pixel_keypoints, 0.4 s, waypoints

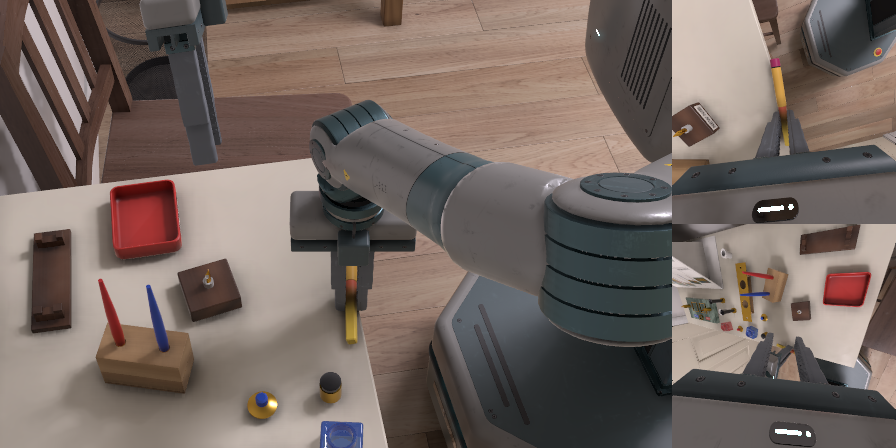R -133 -83 1018, 14 89 44, -3 -44 90, 40. L 17 84 1144, 0 61 79, 100 0 0, 13. Base. Camera 1787, 0 -62 -79

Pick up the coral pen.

R346208499368394500373361500 L505489476513587478496588478 B501500500
